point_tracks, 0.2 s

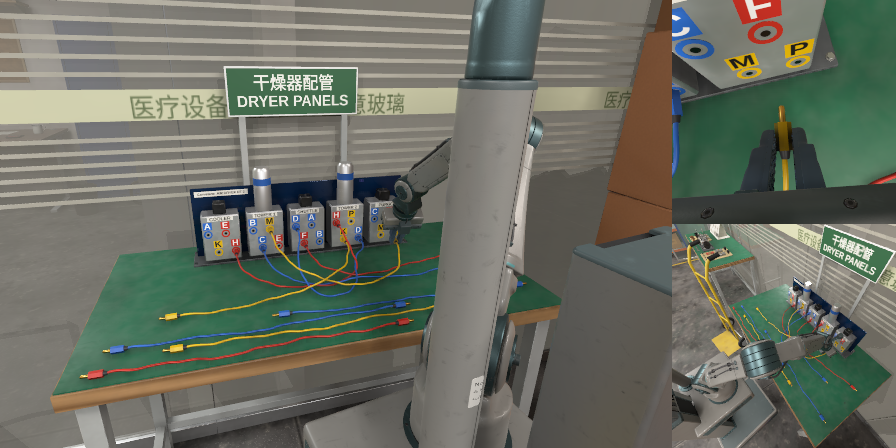R 181 44 1231, -7 63 77, 99 -4 13, 14. Camera 535, 1 -93 -36
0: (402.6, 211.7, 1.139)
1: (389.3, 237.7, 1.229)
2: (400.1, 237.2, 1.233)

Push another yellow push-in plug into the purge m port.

0: (396.9, 210.9, 1.162)
1: (383.9, 236.7, 1.250)
2: (389.9, 236.2, 1.255)
